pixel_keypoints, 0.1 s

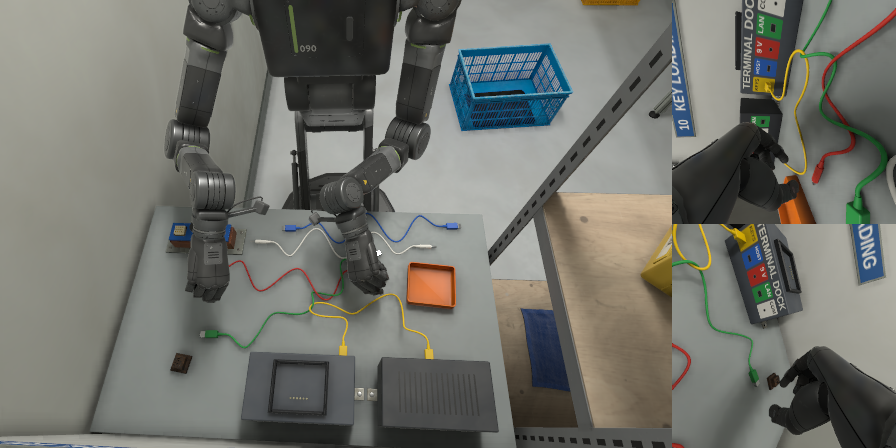R -269 135 816, -45 57 69, 33 82 -46, 15, tips 15 26 125, 15 68 126, 6 43 74, -10 40 66, -21 39 59. L 102 131 890, 65 51 56, 24 -84 48, 15, tips 15 -26 124, 16 -68 125, 6 -44 74, -10 -40 66, -21 -39 59. Base. Camera 901, -3 -46 -89

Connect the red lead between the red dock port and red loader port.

R369553495356576504357604500t500499500i500500500m500500500r500500500l500500500 L504549506539566513538591509t500500500i500500500m500500500r500500500l500500500 B500500500
